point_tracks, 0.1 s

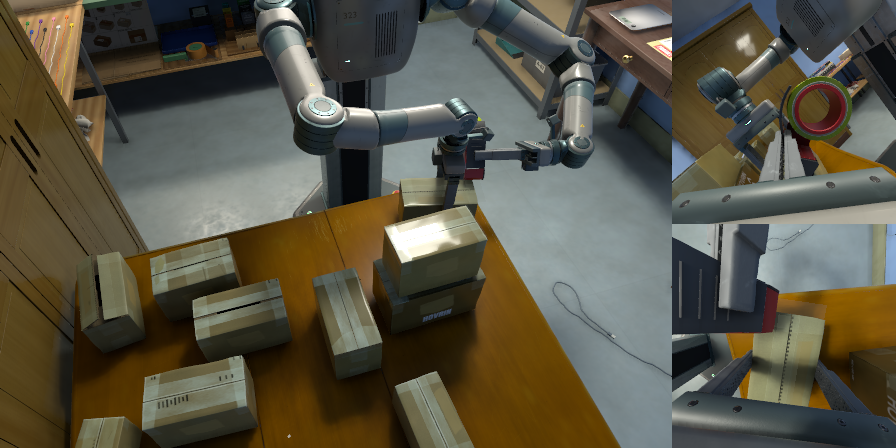R 294 -82 1324, 4 64 77, 1 77 -64, 104. L 378 -183 1287, -100 3 2, 1 -31 95, 3. Base. Camera 1085, -4 -64 -77
0: (448.7, 160.7, 1.232)
1: (439.3, 177.0, 1.364)
2: (446.2, 210.0, 1.285)
10: (522.6, 152.5, 1.285)
11: (476.0, 153.3, 1.298)
12: (478.3, 154.8, 1.276)
base: (0.000, 0.000, 0.000)

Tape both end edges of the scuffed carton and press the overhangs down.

0: (448.6, 160.8, 1.232)
1: (439.3, 177.5, 1.363)
2: (446.0, 209.8, 1.285)
10: (530.3, 150.2, 1.279)
11: (483.5, 151.4, 1.292)
12: (485.6, 152.8, 1.273)
